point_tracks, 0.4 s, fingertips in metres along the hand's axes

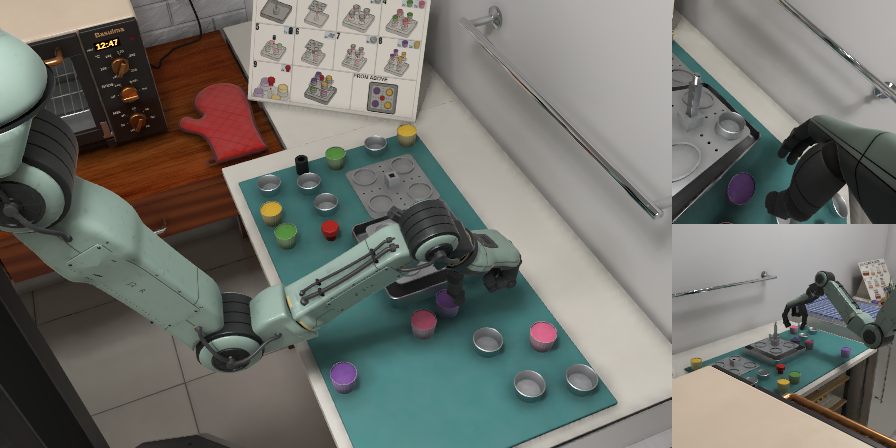R 238 107 1225, 6 69 72, 86 -40 32, 54, tips 19 20 149, 30 93 150, 8 93 150, -13 48 80. Camera 1866, -6 -69 -72
0: (482.5, 238.1, 1.138)
1: (458.5, 295.6, 1.213)
2: (493.5, 276.7, 1.236)
3 thumb: (0.019, 0.020, 0.149)
4 index: (0.030, 0.093, 0.150)
5 middle: (0.008, 0.093, 0.150)
6 ring: (-0.013, 0.048, 0.080)

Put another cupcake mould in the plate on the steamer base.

0: (496.9, 275.5, 1.113)
1: (471.3, 332.5, 1.186)
2: (506.3, 312.1, 1.211)
5 middle: (0.009, 0.093, 0.150)
